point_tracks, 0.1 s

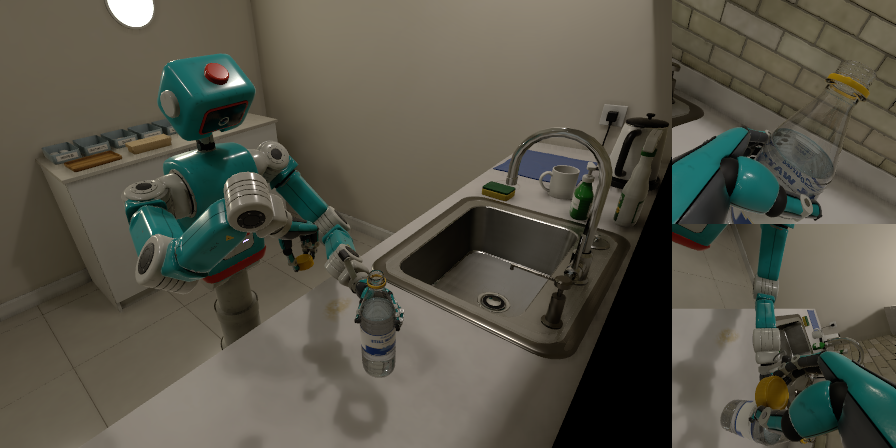R -54 57 634, 22 88 43, 49 -48 73, 26, tips 10 11 82, 16 47 83, 4 47 83, -7 29 37, -15 28 33. L 70 162 661, -16 61 -77, -98 -4 17, 55, tips 8 1 83, 13 -65 83, 3 -64 84, -8 -65 81, -19 -65 70. Camera 617, -6 -87 -49
0: (281.8, 191.1, 0.582)
1: (294.2, 266.2, 0.617)
2: (309.7, 250.8, 0.651)
3: (0.010, 0.011, 0.082)
4: (0.016, 0.047, 0.083)
5: (0.004, 0.047, 0.083)
6: (-0.007, 0.029, 0.037)
7: (-0.015, 0.028, 0.033)
10: (380.9, 268.4, 0.754)
11: (354.1, 316.4, 0.668)
12: (398.6, 319.9, 0.655)
13: (0.008, 0.001, 0.083)
14: (0.013, -0.065, 0.083)
15: (0.003, -0.064, 0.084)
16: (-0.008, -0.065, 0.081)
17: (-0.019, -0.065, 0.070)

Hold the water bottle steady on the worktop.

0: (282.4, 191.1, 0.582)
1: (297.3, 263.6, 0.623)
2: (307.5, 253.4, 0.645)
3: (0.010, 0.021, 0.081)
4: (0.015, 0.042, 0.082)
5: (0.004, 0.043, 0.081)
10: (364.1, 267.8, 0.762)
11: (331.6, 312.4, 0.681)
12: (365.3, 318.1, 0.663)
13: (0.013, -0.044, 0.074)
14: (0.013, -0.037, 0.083)
15: (0.003, -0.052, 0.083)
16: (-0.008, -0.055, 0.082)
17: (-0.019, -0.063, 0.071)
